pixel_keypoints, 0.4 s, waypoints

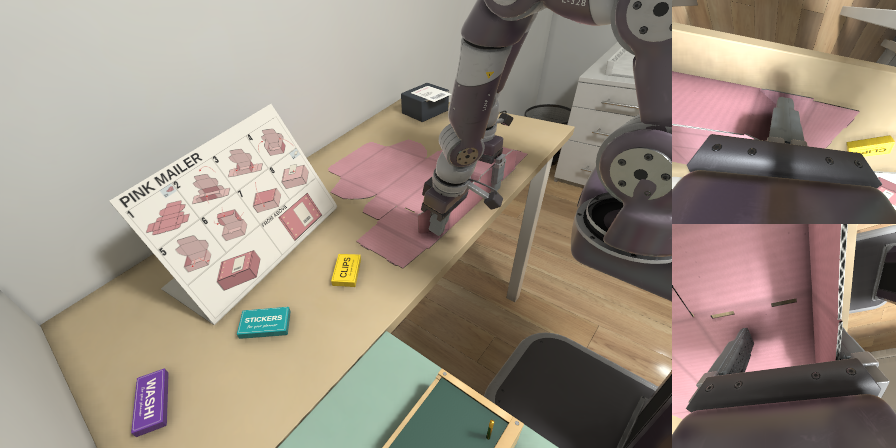R 358 -112 977, 17 76 62, 68 37 -64, 93. L 222 7 843, 1 66 75, -70 54 -47, 0. Base. Camera 605, -15 -76 -64

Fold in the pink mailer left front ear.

R640375511618430511660448503 L597422563596483554601476552 B500500500
